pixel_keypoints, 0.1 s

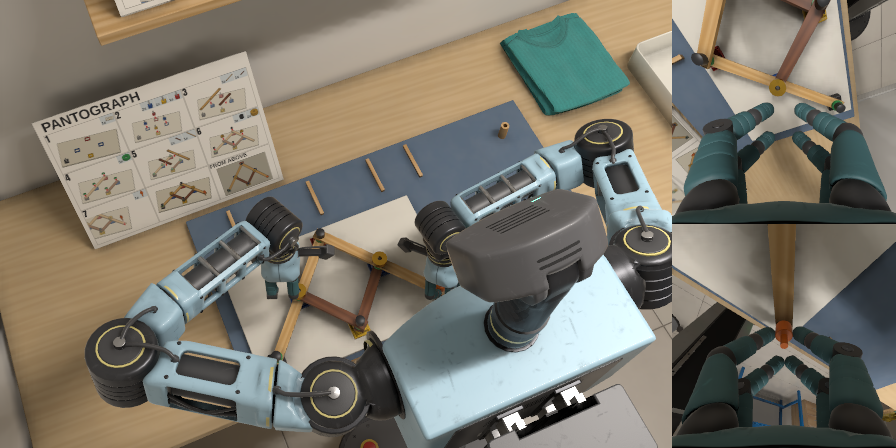R 216 121 1423, 19 52 83, 46 -80 39, 17, tips 18 -17 131, 19 17 131, -19 8 131, -19 -7 130. L -92 99 1351, 1 44 90, 2 90 -44, 20, tips 18 18 131, 19 -18 131, -19 -18 131, -19 18 132. Base. Camera 2242, -1 -44 -90

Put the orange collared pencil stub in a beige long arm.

R613530481611594481622561485t501493500i500507500m500511500r500487500 L416559481423612483423585481t500500500i500500500m500499500r500500500 B500500500
